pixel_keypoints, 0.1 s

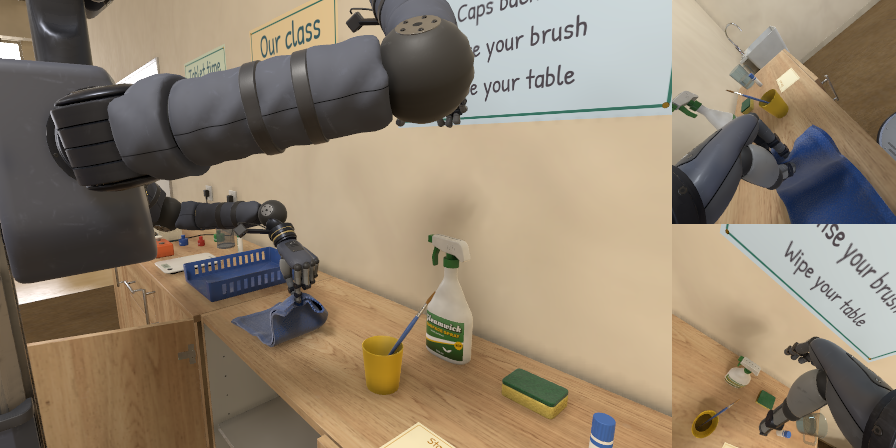R 158 -187 718, 2 98 21, 79 -14 60, 96, tips 15 -12 123, 21 106 124, 4 106 125, -13 107 122, -28 104 102. L -89 173 944, 9 99 11, -62 -3 78, 0, tips 15 -32 124, 17 -49 125, 6 -45 63, -10 -43 56, -22 -42 51. Camera 1283, -2 -98 -21

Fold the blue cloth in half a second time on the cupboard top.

R588237500564343500606344500 L445522536451593525454595532t502478492i504523488m500500500r500500500l500500500
